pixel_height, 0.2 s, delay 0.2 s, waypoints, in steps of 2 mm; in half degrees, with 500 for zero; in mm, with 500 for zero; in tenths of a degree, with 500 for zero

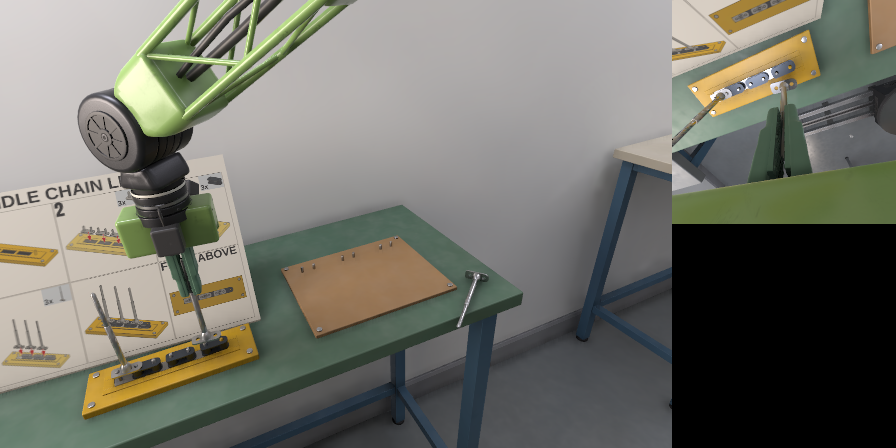R -229 340 454, 1 100 1, 97 -1 26, 5. Base. Camera 1299, -4 47 88, 100 8 0

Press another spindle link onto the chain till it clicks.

R145307474501486501495 B500499500
